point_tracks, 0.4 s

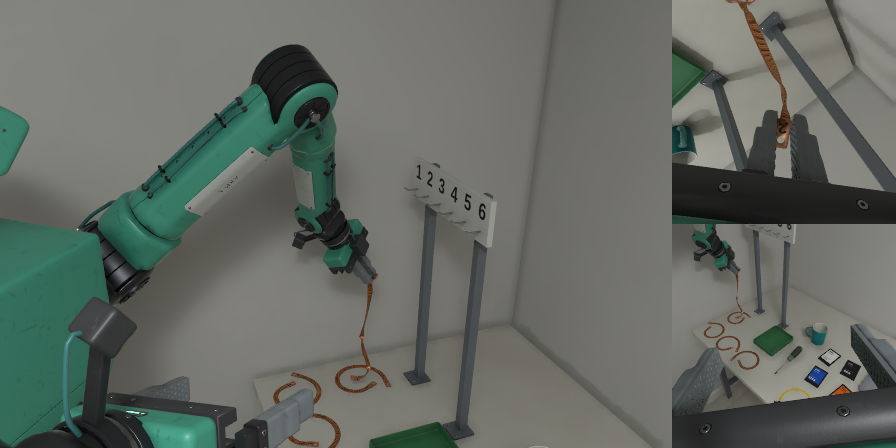R -81 140 483, 44 -5 90, 90 -3 -44, 110. L 70 110 1304, 51 66 55, 35 -74 57, 12. Camera 1708, 1 -92 -39
0: (120.4, 457.9, 0.375)
1: (171.1, 390.8, 0.511)
2: (305.1, 406.0, 0.454)
10: (339.1, 237.8, 1.239)
11: (369.5, 267.9, 1.314)
12: (364.7, 279.7, 1.295)

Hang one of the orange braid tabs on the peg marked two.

0: (119.1, 457.3, 0.375)
1: (170.3, 390.4, 0.511)
2: (304.1, 405.5, 0.454)
10: (344.0, 199.3, 1.193)
11: (377.5, 230.9, 1.266)
12: (377.1, 238.0, 1.253)
